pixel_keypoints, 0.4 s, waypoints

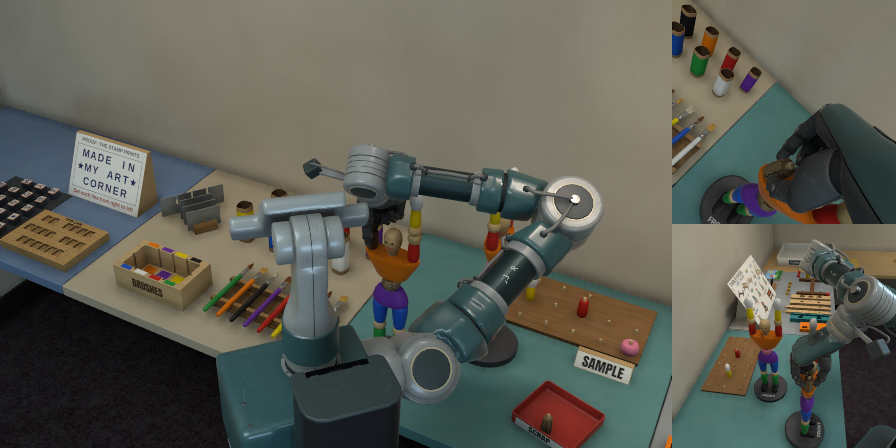R 66 17 1526, -2 82 57, 33 -53 78, 9, tips 15 29 124, 15 62 126, 6 44 74, -10 40 66, -22 39 59. Base. Camera 1187, -1 -82 -57

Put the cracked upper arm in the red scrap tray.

R538417493533505495536496491t501510498i501492497m500500495r500500495l502501495 B500500500
